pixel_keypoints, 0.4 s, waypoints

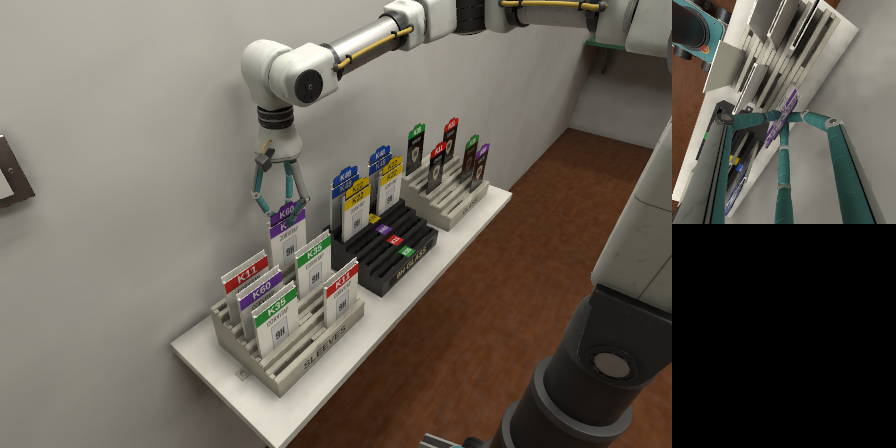R -101 -10 807, 0 79 61, -76 -39 51, 2, tips 0 -12 199, 3 4 199, -5 4 198. Base. Camera 698, 0 -80 -60

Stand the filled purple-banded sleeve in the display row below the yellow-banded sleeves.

R442382466451470467442463471t500513496i486489493m515491494 B500500500
